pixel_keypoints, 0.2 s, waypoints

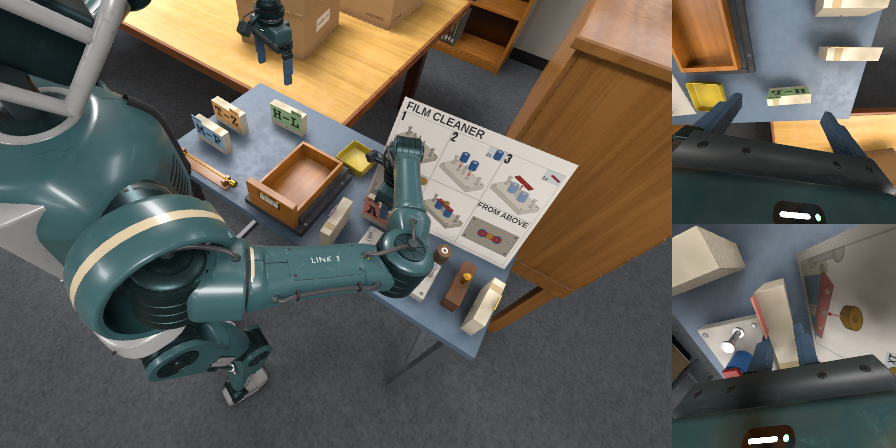R 135 -36 881, -7 57 82, 55 -67 51, 28. L -164 -415 888, -7 55 83, -65 -66 38, 110. Base. Camera 771, 7 -55 -83

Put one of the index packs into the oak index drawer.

R564415457551468470555461455 L434197500 B500500500
